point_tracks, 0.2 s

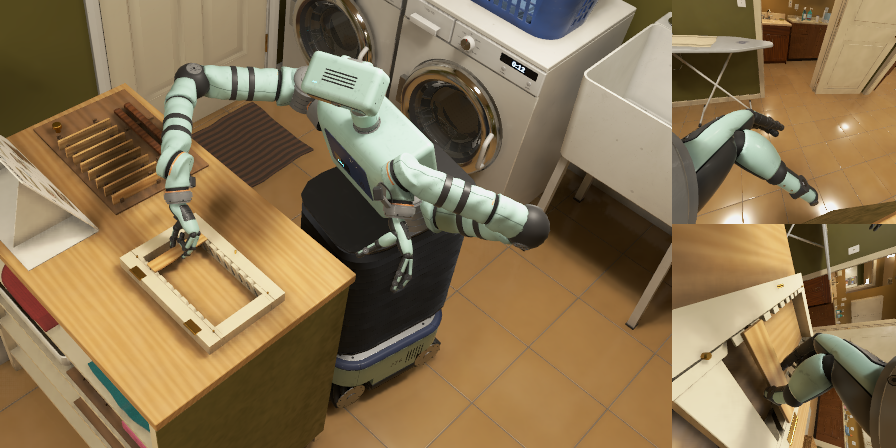R -372 61 1877, -42 81 41, 70 58 -42, 17, tips 13 18 105, 13 58 106, 5 37 57. L 85 95 1616, -66 73 19, -70 -68 19, 81, tips 13 10 103, 18 -89 104, 3 -89 105. Base. Camera 1505, 10 -67 -74
0: (195.9, 207.3, 1.828)
1: (173.4, 244.1, 1.885)
2: (183.0, 253.3, 1.869)
3: (0.013, 0.018, 0.105)
4: (0.013, 0.058, 0.106)
5: (0.005, 0.037, 0.057)
10: (416.7, 226.7, 1.593)
11: (359.4, 252.5, 1.626)
12: (394.6, 286.7, 1.607)
13: (0.013, 0.010, 0.103)
14: (0.018, -0.089, 0.104)
15: (0.003, -0.089, 0.105)
base: (0.000, 0.000, 0.000)

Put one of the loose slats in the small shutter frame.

0: (195.6, 205.1, 1.823)
1: (175.0, 243.9, 1.876)
2: (180.8, 249.4, 1.867)
3: (0.013, 0.025, 0.103)
4: (0.014, 0.051, 0.104)
5: (0.005, 0.037, 0.054)
10: (416.6, 226.7, 1.593)
11: (359.3, 252.4, 1.626)
12: (394.5, 286.7, 1.607)
